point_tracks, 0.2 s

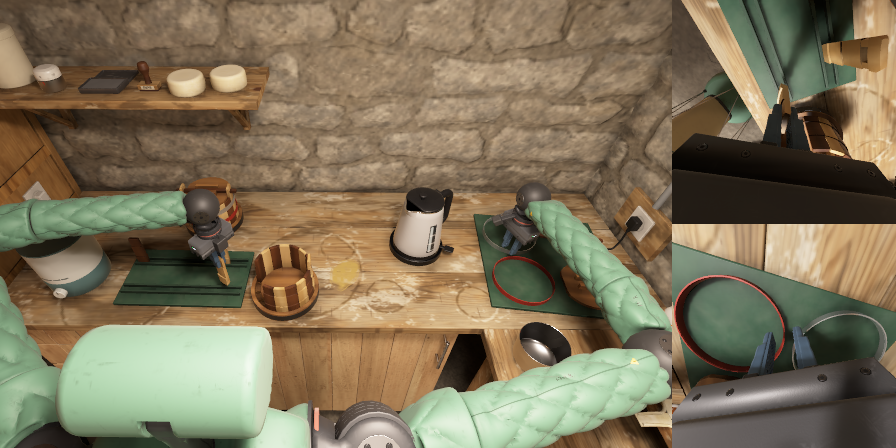R 557 75 1196, 0 71 70, -36 -65 67, 26. L -331 106 1059, 0 71 70, 57 -57 59, 8. Base. Camera 1873, 0 -71 -70
0: (521.5, 219.3, 1.112)
1: (513.5, 251.3, 1.181)
2: (503.9, 241.4, 1.212)
10: (208.6, 230.8, 0.975)
11: (222.3, 257.1, 1.068)
12: (214.7, 263.4, 1.051)
base: (0.000, 0.000, 0.000)

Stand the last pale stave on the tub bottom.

0: (521.5, 219.3, 1.113)
1: (513.4, 251.3, 1.181)
2: (503.8, 241.4, 1.212)
10: (227.2, 239.3, 0.954)
11: (238.7, 266.6, 1.043)
12: (232.8, 270.8, 1.032)
